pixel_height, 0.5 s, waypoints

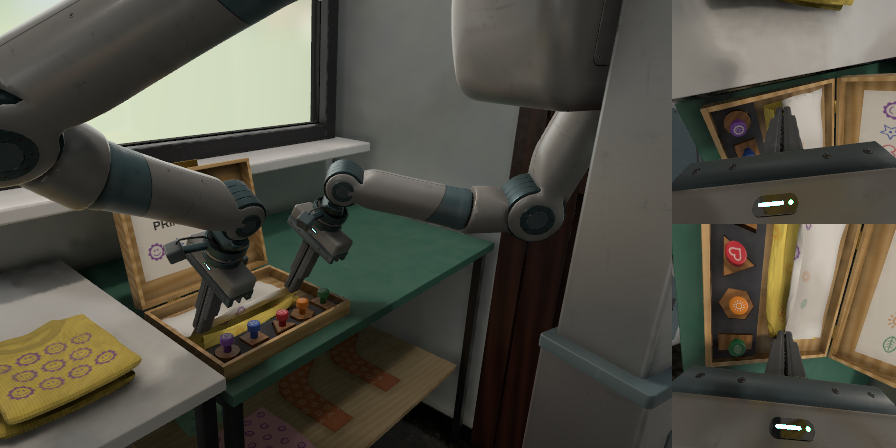R -77 459 926, -38 90 20, -68 -42 60, 2. L -223 458 761, -31 91 28, -68 -42 60, 2. Base. Camera 502, 1 33 94, 100 -3 0

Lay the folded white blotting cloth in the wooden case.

R295288034501500499498 L204328034500500500498 B500500500
